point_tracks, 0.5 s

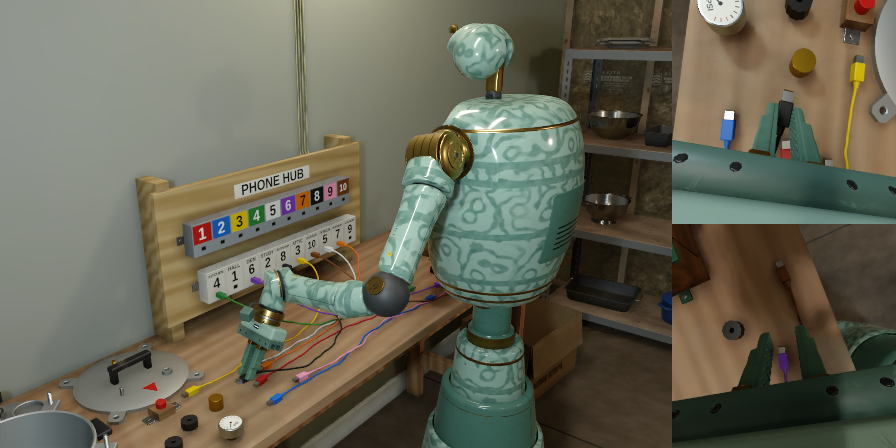R 365 81 1943, 38 74 55, 64 22 -73, 26. L -200 335 1401, -34 94 -6, -70 -22 68, 14. Base. Camera 818, -2 -95 -32
0: (440.7, 220.3, 1.877)
1: (445.9, 247.1, 1.960)
2: (457.5, 250.8, 1.926)
10: (265.1, 321.5, 1.408)
11: (241.8, 369.0, 1.412)
12: (251.0, 374.7, 1.389)
base: (0.000, 0.000, 0.000)

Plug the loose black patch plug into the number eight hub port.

0: (440.8, 220.3, 1.877)
1: (446.0, 247.1, 1.960)
2: (457.5, 250.8, 1.926)
10: (293.9, 275.3, 1.473)
11: (270.3, 318.5, 1.488)
12: (273.4, 321.9, 1.471)
